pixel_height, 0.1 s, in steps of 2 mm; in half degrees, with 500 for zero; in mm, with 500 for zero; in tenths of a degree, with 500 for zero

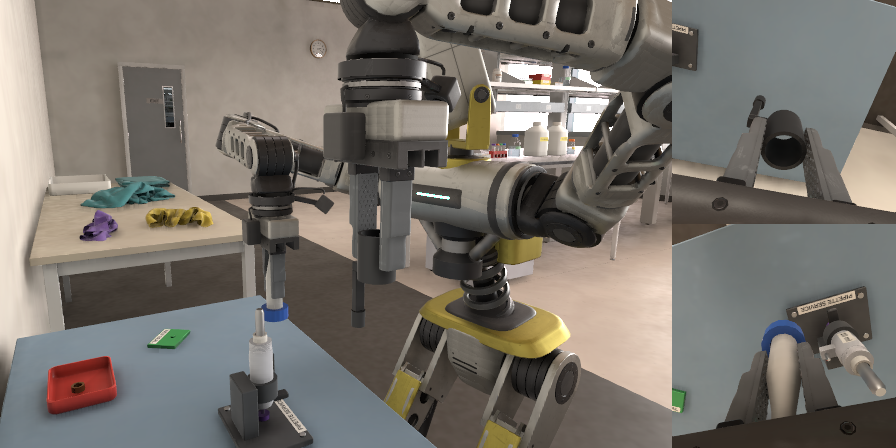R -99 256 735, 0 100 0, 43 0 -90, 25. L 36 104 396, 0 100 0, 49 0 -87, 32. Base. Camera 1208, 0 20 98, 100 0 0

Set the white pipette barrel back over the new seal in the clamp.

R267260502500500500494 L377248552500500500486 B500500500
